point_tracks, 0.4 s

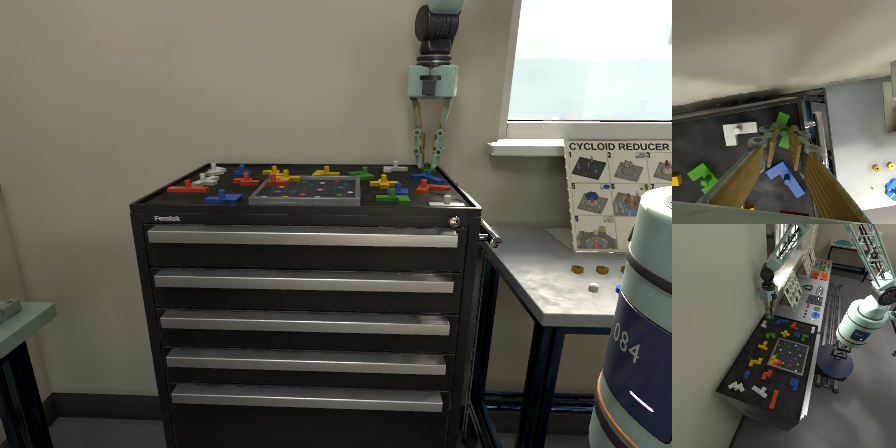R 251 -178 1176, 0 95 31, 93 11 -34, 23. Base. Camera 232, 0 -95 -31
0: (429.7, 112.9, 1.139)
1: (419.0, 157.6, 1.183)
2: (434.7, 158.4, 1.169)
base: (0.000, 0.000, 0.000)

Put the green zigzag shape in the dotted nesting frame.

0: (429.6, 113.0, 1.139)
1: (423.0, 157.9, 1.179)
2: (430.5, 158.3, 1.172)
